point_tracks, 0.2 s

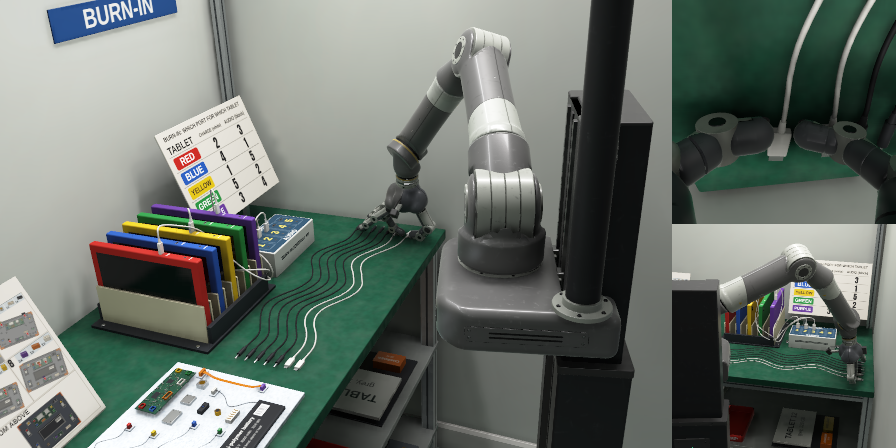R 197 33 1950, 6 80 60, -88 -24 41, 13, tips 0 -19 157, 30 124 157, 0 17 160, -30 125 157. Base. Camera 854, -6 -91 -41
0: (406.1, 199.3, 1.879)
1: (411.4, 236.3, 1.943)
2: (400.5, 233.3, 1.957)
3: (0.000, -0.019, 0.157)
4: (0.030, 0.124, 0.157)
5: (0.000, 0.017, 0.160)
6: (-0.030, 0.125, 0.157)
base: (0.000, 0.000, 0.000)

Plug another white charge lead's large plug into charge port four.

0: (404.2, 199.9, 1.877)
1: (411.2, 236.0, 1.943)
2: (400.7, 232.6, 1.959)
3: (0.000, -0.020, 0.158)
4: (0.030, 0.125, 0.157)
